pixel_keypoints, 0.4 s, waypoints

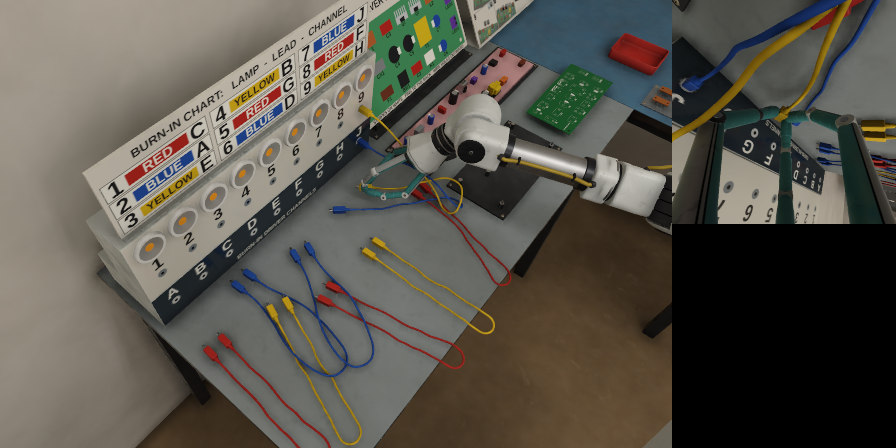R 70 -81 1176, -66 38 65, -11 81 -58, 7, tips 0 -13 198, 3 7 196, -6 7 197. Base. Camera 957, 1 -58 -82

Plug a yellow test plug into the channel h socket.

R561392489527412503521427501t500519493i487487493m517486491 B500500500
